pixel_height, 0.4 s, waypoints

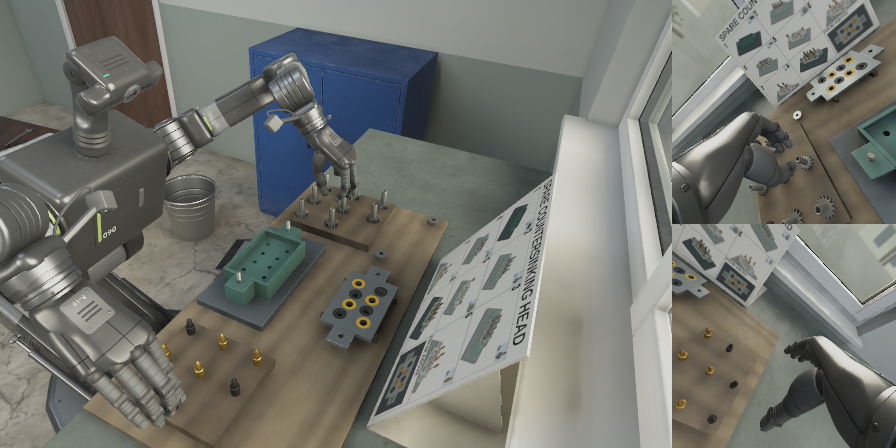R -212 470 314, 0 100 0, 90 0 -43, 96, tips 15 -12 123, 21 106 124, 4 106 125, -13 107 122, -28 104 102. L 18 515 800, 0 100 0, -90 0 43, 19, tips 15 -30 124, 24 -64 126, 6 -64 125, -10 -40 66, -21 -39 60. Base. Camera 633, 3 60 80, 100 -5 0

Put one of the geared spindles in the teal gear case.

R134376164 L331209075500500500501t500500500i500500500m500500500r500500500l499500500 B500500500
